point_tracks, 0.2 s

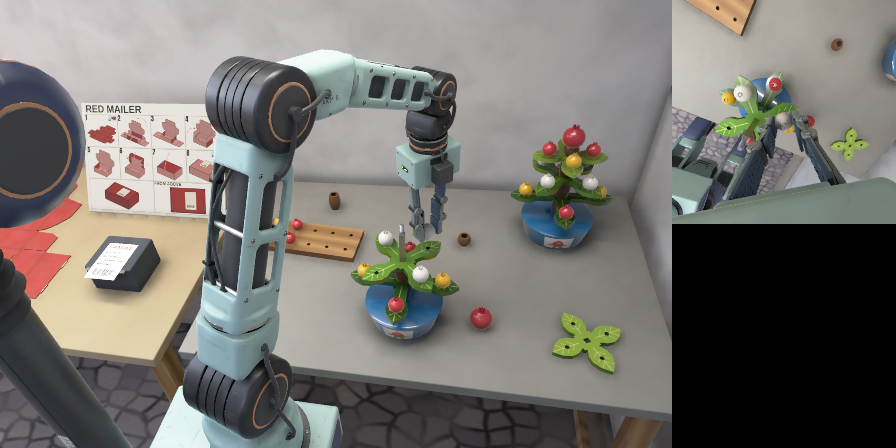R 175 4 1002, 11 76 65, 88 -38 30, 27. Base. Camera 890, -10 -76 -64
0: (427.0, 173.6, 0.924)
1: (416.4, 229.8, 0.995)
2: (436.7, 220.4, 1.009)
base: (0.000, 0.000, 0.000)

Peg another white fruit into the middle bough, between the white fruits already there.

0: (427.0, 177.3, 0.929)
1: (417.8, 232.2, 1.001)
2: (435.1, 224.2, 1.013)
